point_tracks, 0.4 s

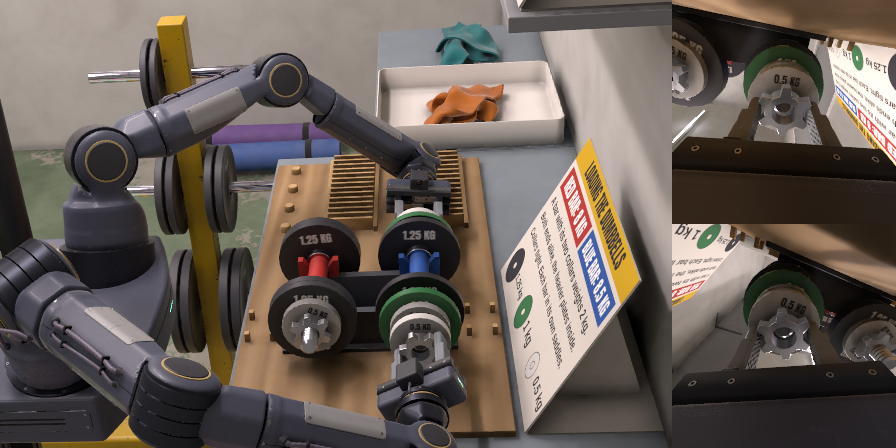R 118 177 1546, 5 -49 87, -87 41 28, 52. L 140 0 1859, -5 49 -87, 100 4 -4, 52. Base. Camera 1853, -7 -87 -49
0: (420.9, 403.6, 1.442)
1: (442.3, 339.8, 1.536)
2: (396.7, 359.0, 1.556)
10: (417.0, 189.5, 1.963)
11: (439.3, 223.7, 1.858)
12: (396.7, 222.1, 1.860)
base: (0.000, 0.000, 0.000)

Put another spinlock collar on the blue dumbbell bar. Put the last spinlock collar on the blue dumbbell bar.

0: (420.6, 398.4, 1.451)
1: (438.6, 336.5, 1.547)
2: (399.6, 352.9, 1.564)
10: (416.9, 192.3, 1.953)
11: (436.3, 226.6, 1.848)
12: (399.4, 225.2, 1.850)
